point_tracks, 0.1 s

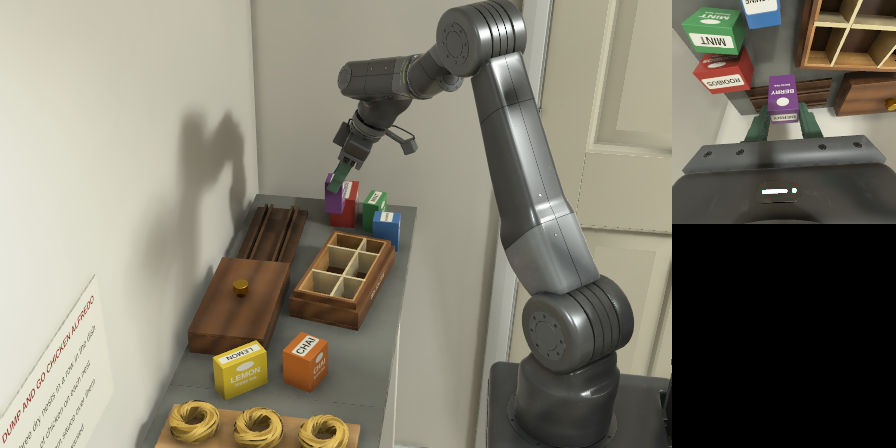R 1 -85 1863, -43 72 54, -19 52 -83, 39. Base. Camera 1051, 0 -85 -52
0: (363.5, 131.5, 1.798)
1: (338.4, 172.0, 1.887)
2: (332.7, 186.4, 1.838)
base: (0.000, 0.000, 0.000)

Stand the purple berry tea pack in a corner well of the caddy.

0: (380.3, 135.7, 1.755)
1: (354.9, 176.6, 1.846)
2: (348.1, 190.4, 1.800)
